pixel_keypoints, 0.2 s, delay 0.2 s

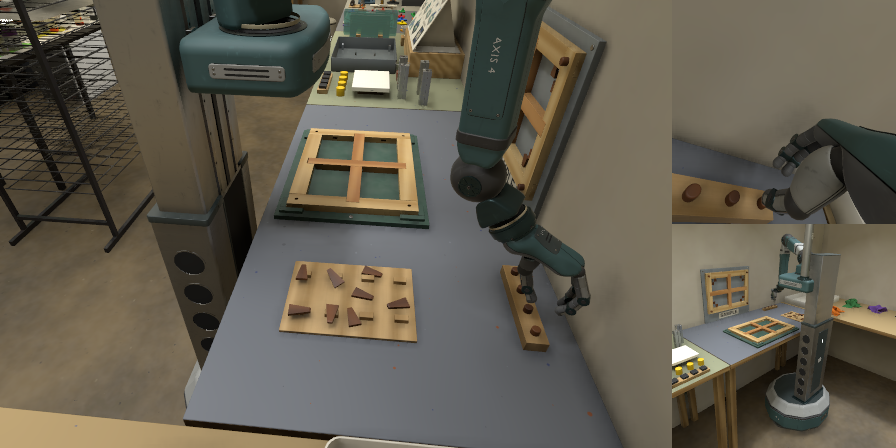R 331 119 639, 13 83 54, 82 21 -53, 27, tips 15 26 124, 24 68 126, 7 68 125. Base. Camera 1366, 1 -79 -62

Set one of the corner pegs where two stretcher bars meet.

R728562494685632509719654512t500500500i500500500m500500500 B500500500
